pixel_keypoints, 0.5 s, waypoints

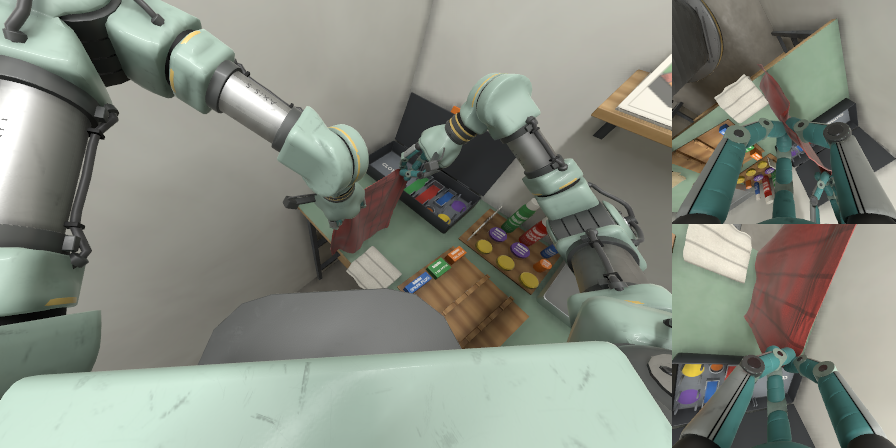R 178 -131 604, -45 38 81, -42 -89 18, 8, tips 0 6 144, -10 13 141, -5 -12 144. L 15 -27 535, 9 24 97, -63 -74 24, 0, tips 0 10 144, 3 -4 142, -7 -4 143. Base. Head -3 56. Camera 1493, 0 -55 -83

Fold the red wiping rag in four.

R601374503570435498559405508t500519484i483472477m533496473 L517443531499468518509488515t500479486i478514479m525514479 B500500500
